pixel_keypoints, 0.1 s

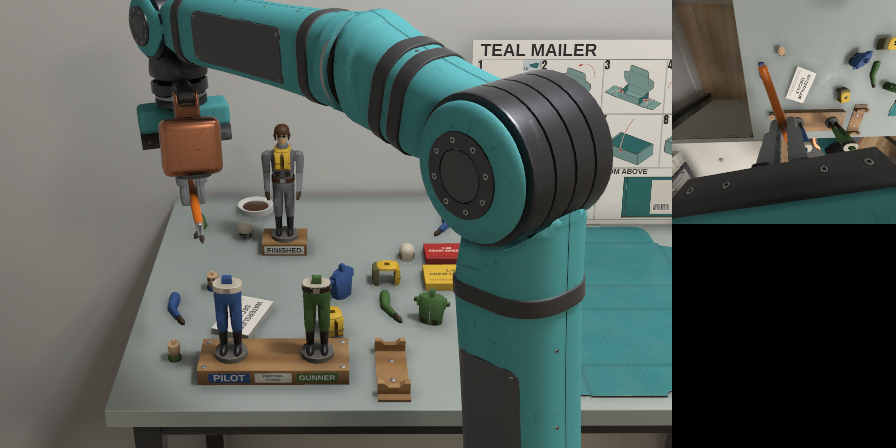R -185 -39 1196, 5 92 38, 97 -14 20, 10. Base. Camera 718, 0 -89 -46

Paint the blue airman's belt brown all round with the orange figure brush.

R339374497342509495358505496 B500500500
